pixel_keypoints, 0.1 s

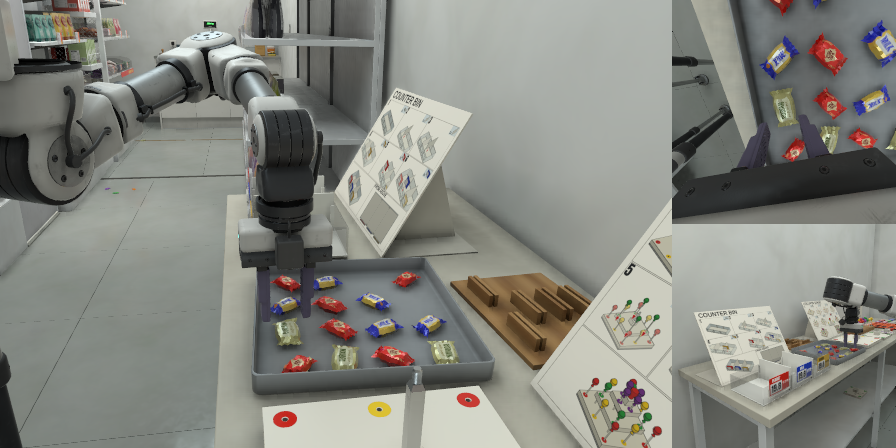R -66 110 691, -2 94 35, 97 -6 23, 41. Base. Camera 1247, 2 -94 -35

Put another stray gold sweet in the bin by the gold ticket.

R450502512426632509475625510 B500500500
